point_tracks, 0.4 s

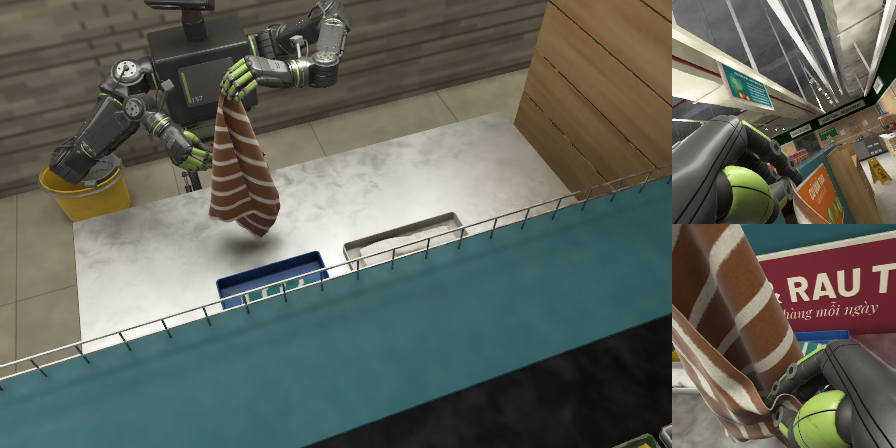R -318 -174 1489, 77 31 56, 22 70 -68, 0, tips 16 48 121, 25 54 125, 4 53 124, -13 50 122, -28 52 109. L -239 -302 1280, -84 49 25, 43 28 86, 0, tips 15 -51 120, 24 -55 126, 3 -51 124, -12 -48 122, -28 -50 110. Base. Camera 2164, -2 -64 -77
0: (169.9, 137.9, 1.422)
1: (212.4, 153.6, 1.496)
2: (213.0, 158.4, 1.482)
3: (0.016, 0.048, 0.121)
4: (0.025, 0.054, 0.125)
5: (0.004, 0.053, 0.124)
6: (-0.013, 0.050, 0.122)
7: (-0.028, 0.052, 0.109)
10: (271.3, 57.9, 1.249)
11: (230.5, 90.2, 1.288)
12: (225.3, 85.8, 1.271)
13: (0.015, -0.051, 0.120)
14: (0.024, -0.055, 0.126)
15: (0.003, -0.051, 0.124)
16: (-0.012, -0.048, 0.122)
17: (-0.028, -0.050, 0.110)
base: (0.000, 0.000, 0.000)

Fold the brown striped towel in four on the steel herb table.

0: (159.4, 134.4, 1.392)
1: (201.4, 153.6, 1.469)
2: (202.2, 158.0, 1.455)
3: (0.019, 0.072, 0.107)
4: (0.020, 0.037, 0.117)
5: (0.004, 0.046, 0.121)
10: (273.5, 50.3, 1.260)
11: (237.4, 90.0, 1.290)
12: (232.4, 86.2, 1.272)
13: (0.019, -0.072, 0.108)
14: (0.019, -0.036, 0.117)
15: (0.004, -0.045, 0.121)
16: (-0.012, -0.049, 0.122)
